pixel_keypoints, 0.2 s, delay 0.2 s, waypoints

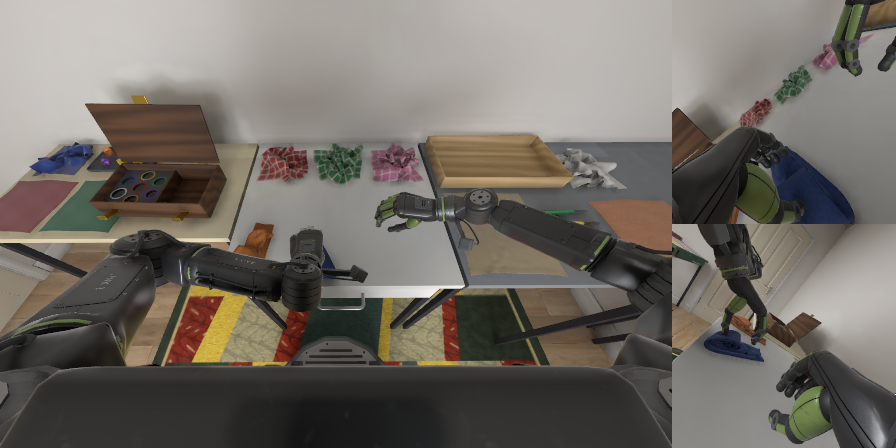R 138 4 619, -47 40 78, -85 -45 -28, 24, tips 15 27 124, 21 66 125, 4 67 125, -13 67 122, -27 68 110. L -52 78 598, -2 36 93, 6 93 -36, 58, tips 15 -11 125, 21 -84 126, 4 -83 126, -12 -83 122, -28 -86 109. Base. Head 0 55. Camera 1362, 0 -57 -82

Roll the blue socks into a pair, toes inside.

R581470499556507501541494497t500500500i500500500m500500500r500500500l500500500 L475510478480563465478510488t500511500i500490500m500490500r500489499l500491498 B500500500 E499500
